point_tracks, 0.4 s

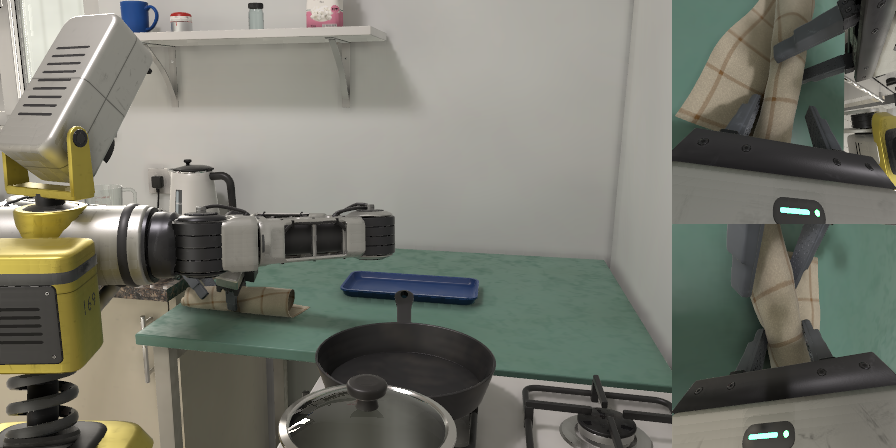R -218 156 1383, -9 69 72, 22 -69 69, 49. L -281 154 1403, 63 73 -28, -26 -14 -96, 64. Base. Camera 484, -1 -98 -21
0: (234.4, 258.7, 1.296)
1: (230.5, 306.1, 1.359)
2: (240.7, 282.1, 1.406)
10: (178.8, 252.2, 1.436)
11: (200.1, 291.5, 1.363)
12: (217.0, 292.8, 1.443)
base: (0.000, 0.000, 0.000)

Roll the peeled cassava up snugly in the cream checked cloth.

0: (244.0, 243.9, 1.340)
1: (232.3, 297.4, 1.363)
2: (241.2, 288.0, 1.407)
10: (173.5, 251.5, 1.413)
11: (199.0, 296.0, 1.361)
12: (217.3, 286.8, 1.445)
